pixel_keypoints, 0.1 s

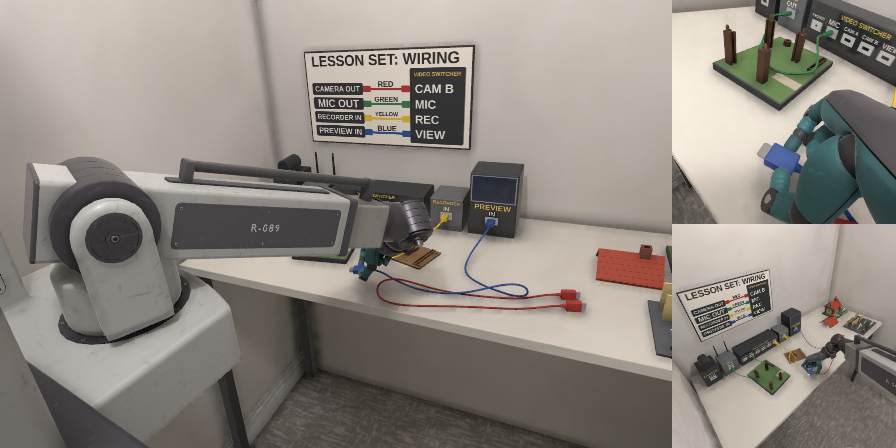R 55 113 1069, -38 84 39, 1 -42 91, 1, tips 17 32 104, 18 64 105, 7 32 70, -8 28 64, -17 31 56. Base. Camera 596, -8 -90 -43

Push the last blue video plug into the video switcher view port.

R544504501522571505522565499t501507497i501492497m500500501r500500498l500499501 B500500500
